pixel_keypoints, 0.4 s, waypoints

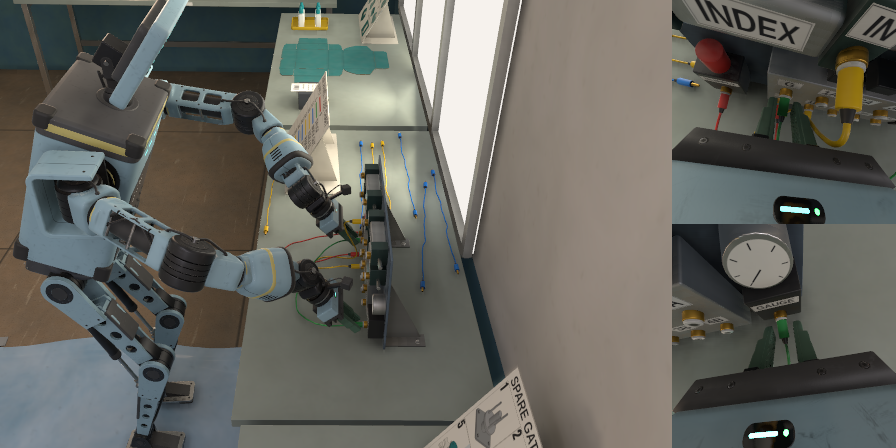R 48 250 1590, 64 61 47, 0 61 -79, 26. L 50 40 1780, 64 61 47, 0 61 -79, 21. Base. Camera 1218, 1 -80 -61

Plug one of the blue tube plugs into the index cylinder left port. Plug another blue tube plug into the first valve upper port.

R486604499 L488479498516525496514510500 B500500500
